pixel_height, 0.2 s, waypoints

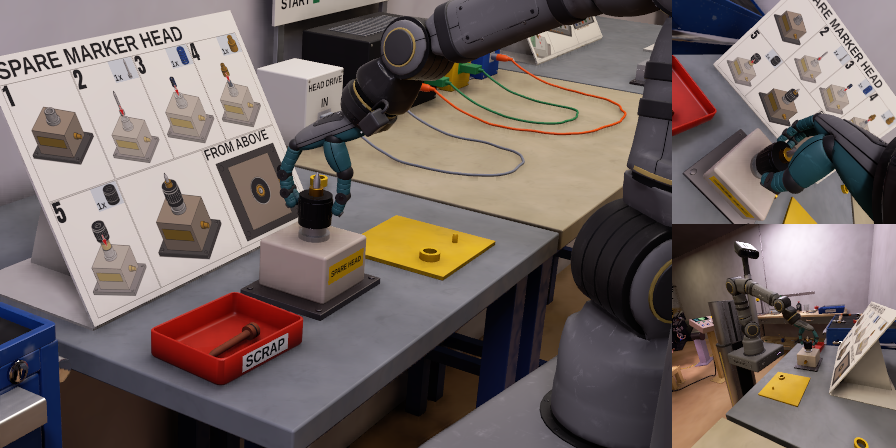R -1 427 1191, 0 100 0, -88 0 47, 43, tips 13 11 104, 20 67 105, 5 67 105. Base. Camera 536, 2 36 93, 100 -5 0

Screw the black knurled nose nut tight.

R314201108499398500501t500500500i500500500m500499500 B500500500
